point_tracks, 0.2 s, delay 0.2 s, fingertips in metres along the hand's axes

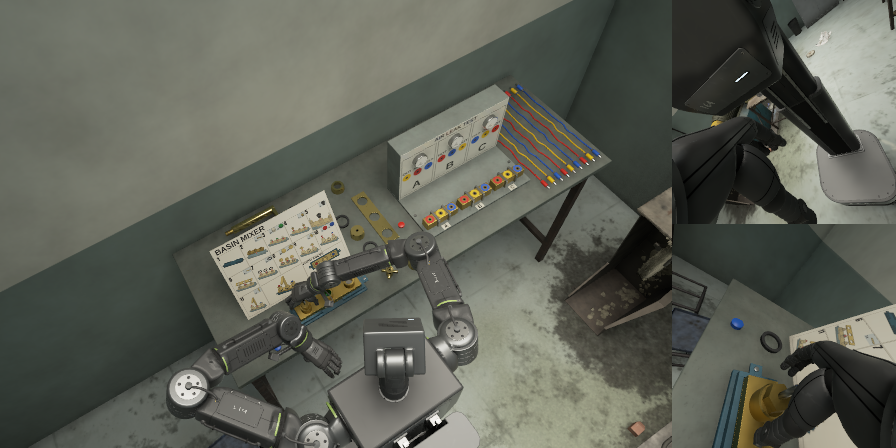R -106 267 1746, 7 53 85, -99 11 2, 70, tips 12 -2 105, 20 80 105, 5 80 105, -8 34 55, -18 33 49. L -44 403 1488, 8 51 86, -85 -41 32, 78, tips 12 7 104, 18 -82 106, 4 -85 105, -10 -85 102, -24 -85 87. Base. Camera 1692, -8 -52 -85
0: (298.4, 288.4, 1.644)
1: (316.5, 302.3, 1.745)
2: (289.6, 305.1, 1.747)
3 thumb: (0.012, -0.002, 0.105)
4 index: (0.020, 0.080, 0.105)
5 middle: (0.005, 0.080, 0.105)
6 ring: (-0.008, 0.034, 0.055)
7 little: (-0.018, 0.033, 0.049)
10: (314.6, 352.9, 1.386)
11: (304.8, 357.2, 1.504)
12: (334.1, 374.3, 1.473)
13 thumb: (0.012, 0.007, 0.104)
14 index: (0.018, -0.082, 0.106)
15 middle: (0.004, -0.085, 0.105)
16 ring: (-0.010, -0.085, 0.102)
17 little: (-0.024, -0.085, 0.087)
base: (0.000, 0.000, 0.000)

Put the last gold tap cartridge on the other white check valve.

0: (298.3, 283.3, 1.616)
1: (317.1, 297.1, 1.717)
2: (289.7, 300.7, 1.718)
3 thumb: (0.012, -0.003, 0.104)
5 middle: (0.005, 0.081, 0.105)
6 ring: (-0.008, 0.034, 0.056)
10: (314.6, 353.0, 1.386)
11: (304.8, 357.3, 1.504)
12: (334.0, 374.4, 1.473)
14 index: (0.018, -0.085, 0.105)
17 little: (-0.023, -0.085, 0.088)
